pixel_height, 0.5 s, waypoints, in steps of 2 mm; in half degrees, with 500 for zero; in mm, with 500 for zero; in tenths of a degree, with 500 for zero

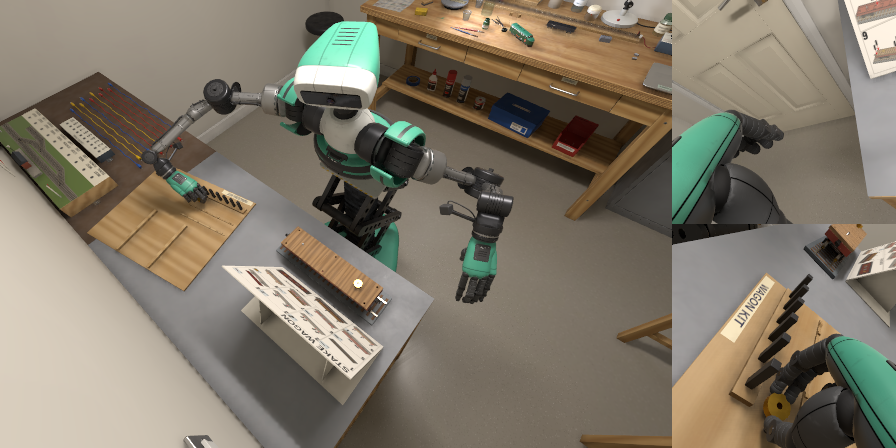R -594 958 770, 5 100 -2, 88 -6 -48, 18, tips 16 30 124, 24 64 125, 6 63 125, -10 40 62, -21 39 56. L 292 797 340, 0 100 1, 25 -1 97, 96, tips 15 12 123, 21 -106 124, 4 -106 125, -13 -107 122, -28 -104 102. Base. Camera 1826, -5 84 55, 100 5 0

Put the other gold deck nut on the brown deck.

R202196464500460500485t500510498i499494498m499495498r500500496l500501496 L461276515500501500500 B500500499
